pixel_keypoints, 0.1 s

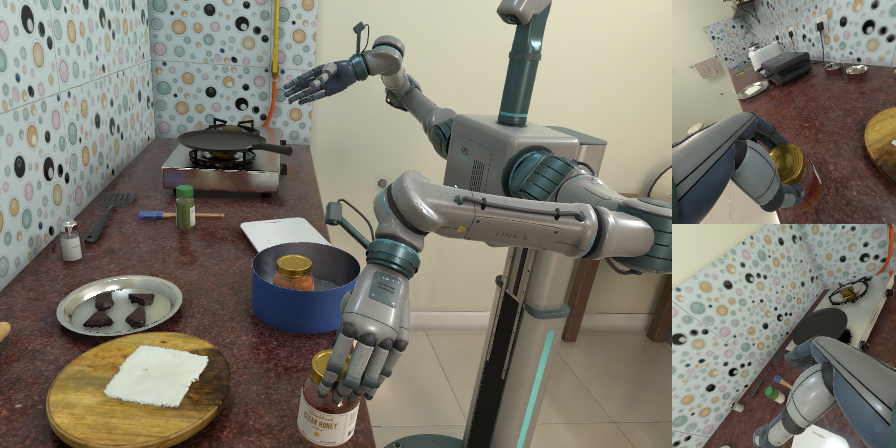R -84 -325 1205, -71 53 -47, -61 -11 78, 93, tips 15 -10 122, 21 103 119, 4 105 123, -13 105 119, -28 101 98. L -4 173 595, -40 86 32, 6 -32 94, 52, tips 14 -12 123, 21 -78 123, 4 -78 123, -13 -71 119, -27 -72 108. Camera 501, 7 -92 -37

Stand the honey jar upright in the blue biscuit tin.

R499265501478290501451298501 L544522490502635481498672504t501494499i500507500m500505499r500501500l500500500
